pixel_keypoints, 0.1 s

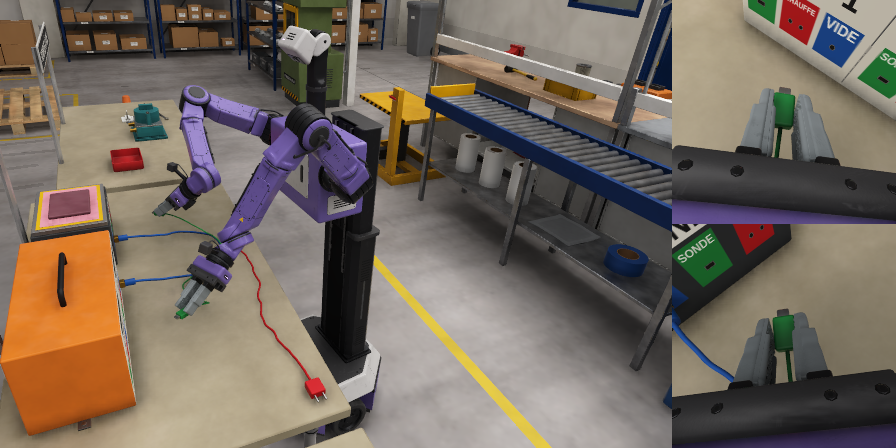R -568 -47 1620, -80 45 40, 15 -49 86, 21. L -361 199 1199, -51 79 -34, -81 -31 49, 21. Base. Camera 871, 5 -87 -49

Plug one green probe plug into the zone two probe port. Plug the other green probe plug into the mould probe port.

R343450502315483497317478486 L371561503336613509340619516 B500500500
